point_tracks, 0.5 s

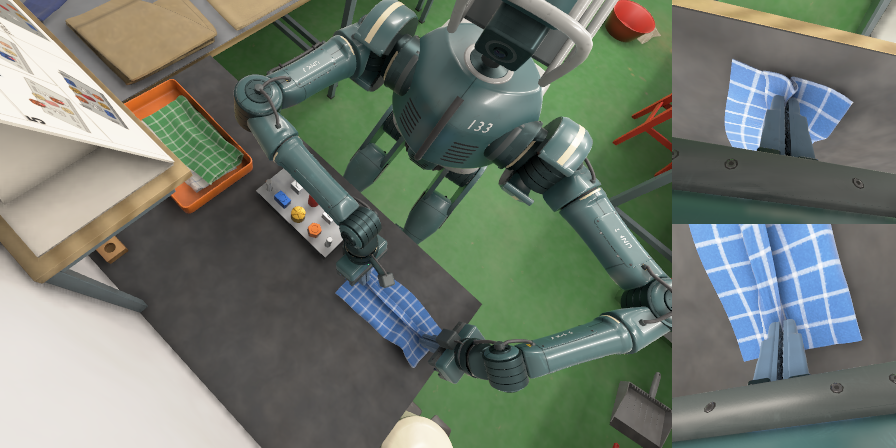R 64 126 807, 9 57 81, -70 62 -35, 2. L 203 262 775, -39 10 91, -70 62 -37, 2. Base. Camera 800, 16 -35 -92
0: (360.7, 251.0, 0.709)
1: (365.5, 273.9, 0.811)
2: (359.1, 280.3, 0.803)
10: (465.5, 353.6, 0.665)
11: (422.9, 344.0, 0.771)
12: (428.8, 336.6, 0.779)
base: (0.000, 0.000, 0.000)

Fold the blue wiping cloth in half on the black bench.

0: (360.5, 251.7, 0.716)
1: (365.5, 274.2, 0.818)
2: (358.7, 280.9, 0.810)
10: (463.5, 353.0, 0.675)
11: (421.5, 343.8, 0.780)
12: (427.8, 336.1, 0.789)
